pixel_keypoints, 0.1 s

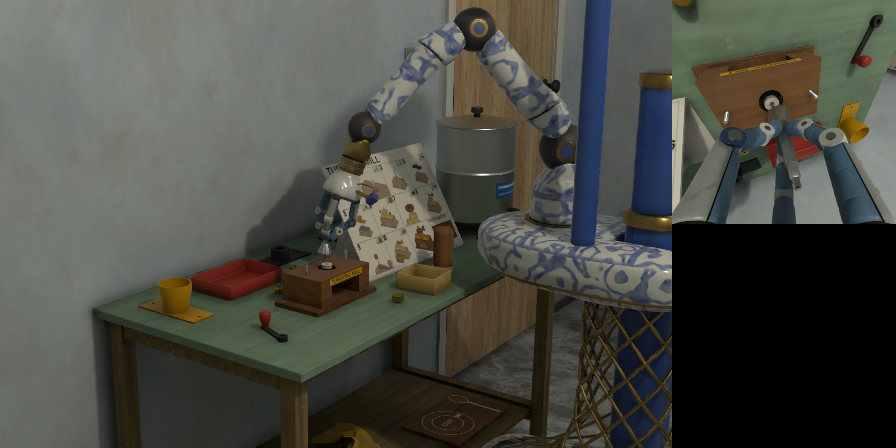R -19 22 2212, -33 93 16, -91 -26 -32, 6, tips 0 -11 146, 9 5 146, -10 6 147. Base. Camera 750, 0 -97 -26

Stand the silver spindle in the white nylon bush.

R502439498494516499486514500t500515492i481490487m521488486 B500500500
